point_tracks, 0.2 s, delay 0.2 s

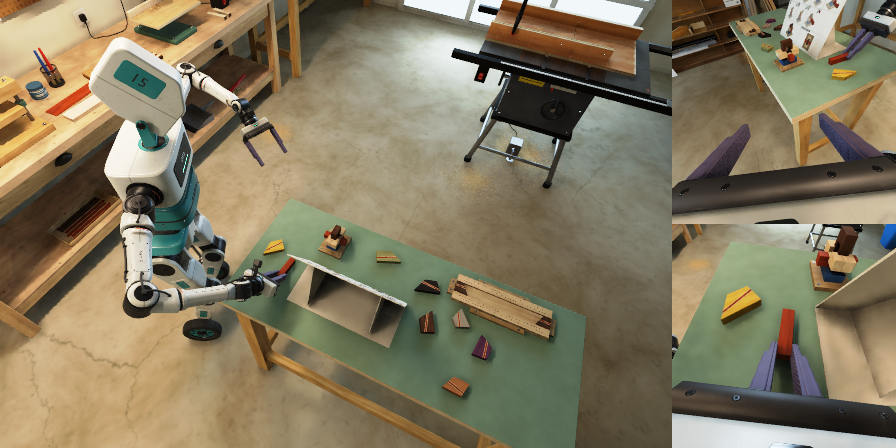R -221 202 1507, 35 -7 93, 86 43 -29, 23. L -280 -300 1710, 53 83 13, -72 53 -44, 118. Base. Camera 1349, 3 -60 -80
0: (262.8, 280.5, 1.395)
1: (274.5, 271.7, 1.514)
2: (283.3, 276.7, 1.501)
10: (257.2, 132.5, 1.694)
11: (259.8, 162.9, 1.680)
12: (284.4, 148.8, 1.740)
base: (0.000, 0.000, 0.000)

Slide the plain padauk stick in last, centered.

0: (262.1, 268.9, 1.374)
1: (277.1, 262.4, 1.489)
2: (283.4, 267.0, 1.478)
